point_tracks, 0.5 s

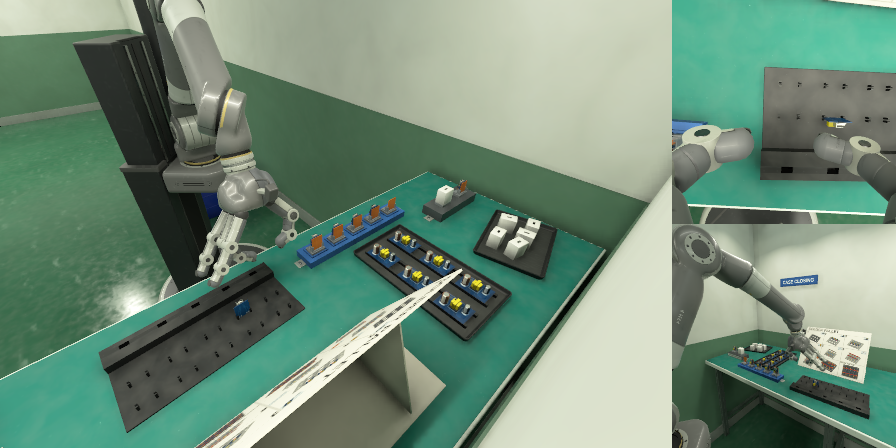R -142 58 635, 20 91 36, -75 38 -55, 47, tips 0 -36 158, 30 121 160, 0 34 160, -30 125 157. Base. Camera 564, 0 -80 -61
0: (248.9, 196.6, 0.592)
1: (280.0, 244.4, 0.653)
2: (252.0, 258.2, 0.617)
3: (0.000, -0.036, 0.158)
4: (0.030, 0.121, 0.160)
5: (0.000, 0.034, 0.160)
6: (-0.030, 0.125, 0.157)
base: (0.000, 0.000, 0.000)

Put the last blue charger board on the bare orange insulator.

0: (215.3, 237.4, 0.576)
1: (250.1, 282.0, 0.639)
2: (219.6, 298.6, 0.602)
4: (0.030, 0.124, 0.157)
